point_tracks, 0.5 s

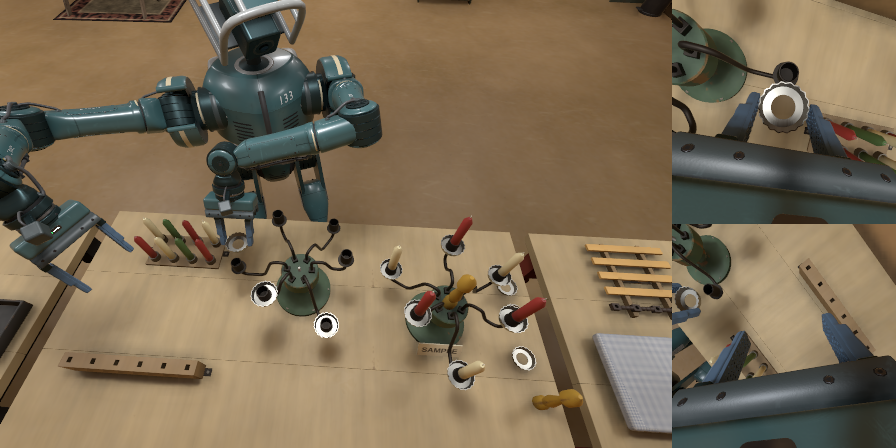R -436 79 584, 36 68 64, -48 72 -49, 85. L -246 39 768, -4 86 51, -100 -5 1, 55. Base. Camera 846, 1 -56 -83
0: (42.7, 221.4, 0.507)
1: (126.9, 243.6, 0.609)
2: (79.6, 287.6, 0.558)
10: (229.3, 195.0, 0.707)
11: (221.0, 238.0, 0.768)
12: (251.0, 239.6, 0.767)
base: (0.000, 0.000, 0.000)

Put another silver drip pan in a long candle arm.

0: (42.9, 221.4, 0.507)
1: (127.0, 243.6, 0.610)
2: (79.8, 287.6, 0.558)
10: (226.7, 206.5, 0.691)
11: (219.7, 249.6, 0.753)
12: (247.8, 251.0, 0.752)
